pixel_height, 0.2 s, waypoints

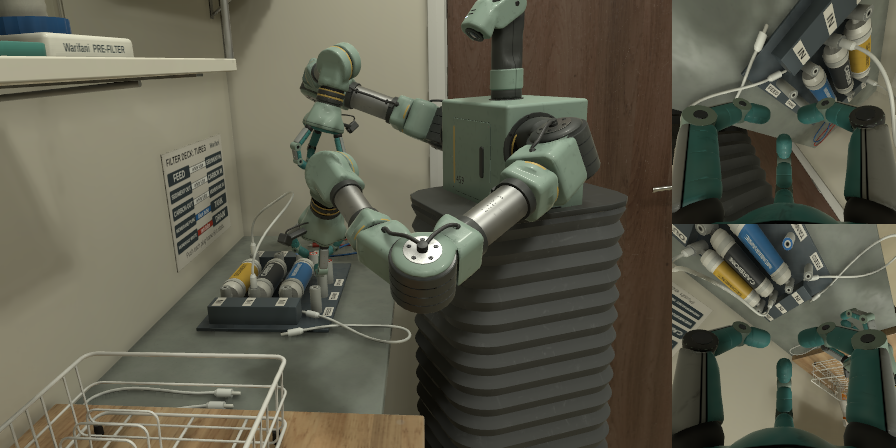R -67 219 1242, -31 95 -9, 23 -1 -97, 33, tips 0 -24 133, 21 12 133, -21 12 132. L -64 381 1096, -19 84 50, -90 -35 25, 32, tips 0 24 133, 21 -12 133, -21 -12 133. Base. Camera 552, -2 27 96, 100 6 0

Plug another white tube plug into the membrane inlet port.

R311169333500500500500t500499500i500500500m500500500 L312266149493516519499t500499500i499500500m501500500 B500500500
